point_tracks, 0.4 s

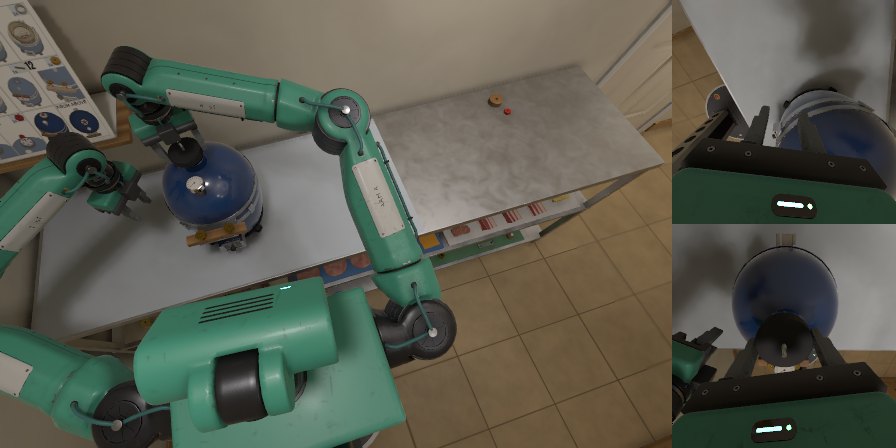R -352 -170 731, 1 41 91, 88 -43 18, 73. L -486 -39 780, 0 42 91, 21 -89 41, 40. Base. Camera 940, -1 -41 -91
0: (156.8, 112.5, 0.622)
1: (164.2, 157.8, 0.723)
2: (203.1, 142.4, 0.740)
10: (107.4, 180.9, 0.671)
11: (144.8, 196.8, 0.792)
12: (133.6, 217.8, 0.768)
base: (0.000, 0.000, 0.000)

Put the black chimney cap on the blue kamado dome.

0: (157.9, 112.7, 0.624)
1: (167.2, 157.1, 0.726)
2: (201.9, 143.3, 0.741)
10: (107.6, 180.9, 0.671)
11: (144.8, 196.8, 0.792)
12: (133.6, 217.8, 0.767)
